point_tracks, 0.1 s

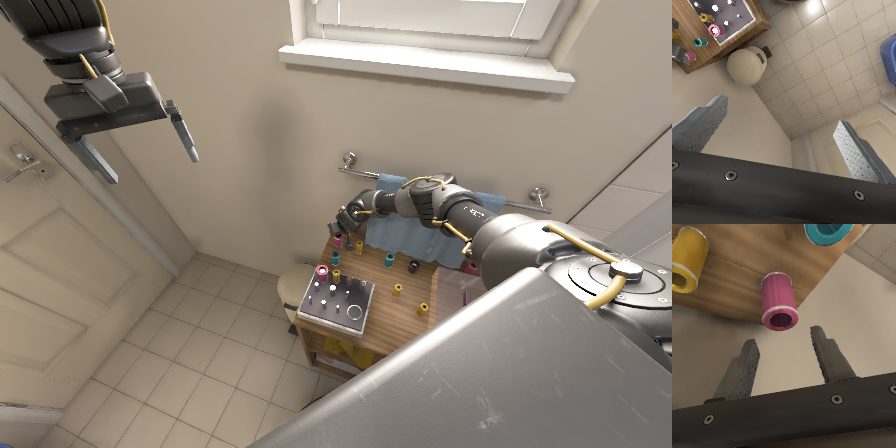R 12 26 1000, -19 22 96, -93 29 -25, 54. L -297 -98 403, 0 65 76, -88 36 -31, 110. Base. Camera 866, 0 -65 -76
0: (344.7, 222.9, 0.885)
1: (346.3, 226.8, 1.009)
2: (329.5, 232.1, 0.991)
10: (98.5, 82.7, 0.312)
11: (105.0, 174.7, 0.382)
12: (194.2, 151.9, 0.423)
base: (0.000, 0.000, 0.000)

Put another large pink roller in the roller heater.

0: (344.5, 223.5, 0.887)
1: (346.1, 227.1, 1.011)
2: (329.3, 232.5, 0.993)
10: (98.3, 82.8, 0.311)
11: (104.9, 174.9, 0.382)
12: (194.1, 152.1, 0.422)
